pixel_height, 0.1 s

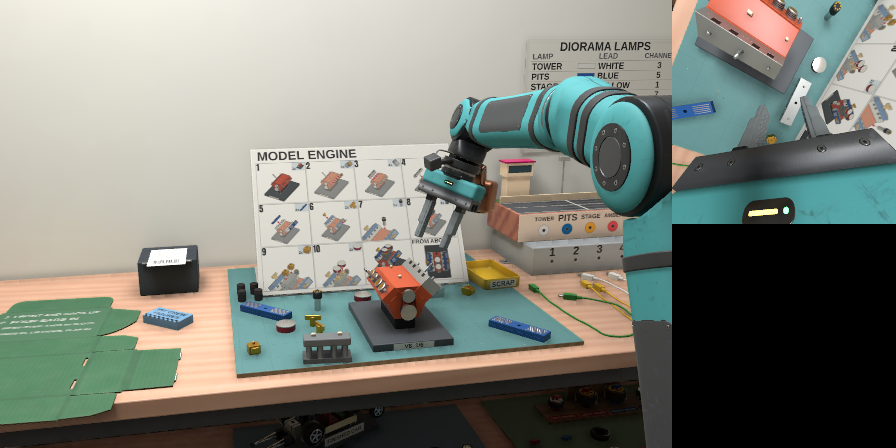R 180 325 1183, -36 93 -7, -77 -25 59, 45. Camera 473, 0 24 97, 100 1 0

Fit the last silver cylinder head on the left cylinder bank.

R428243125494536479500
